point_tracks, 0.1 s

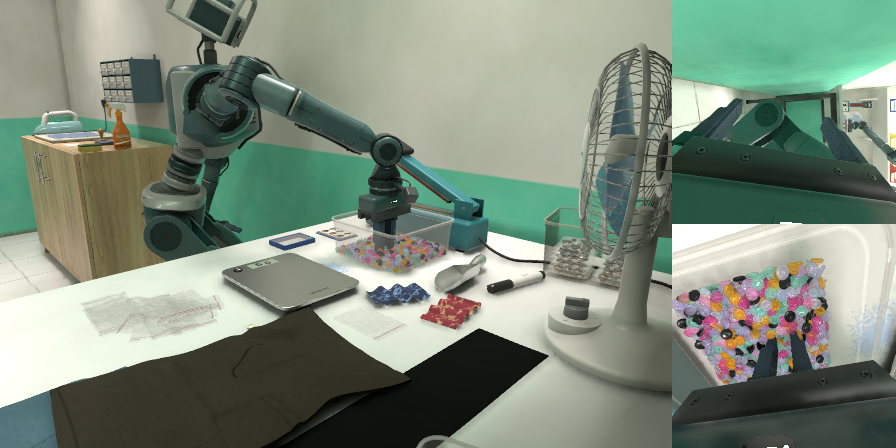R 101 53 1028, 1 96 27, -75 19 -64, 18. L -377 70 1925, 90 28 -34, -1 -76 -65, 110. Base. Camera 1103, -1 -96 -27
0: (384.1, 192.2, 0.995)
1: (389.4, 246.1, 1.040)
2: (376.9, 250.2, 1.016)
10: (214.3, 232.0, 1.966)
11: (237.0, 228.2, 1.883)
12: (241.4, 252.7, 1.967)
base: (0.000, 0.000, 0.000)

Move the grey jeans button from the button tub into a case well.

0: (383.7, 195.2, 0.995)
1: (386.1, 250.0, 1.034)
2: (379.5, 252.2, 1.021)
10: (214.3, 232.0, 1.965)
11: (237.0, 228.2, 1.883)
12: (241.4, 252.6, 1.967)
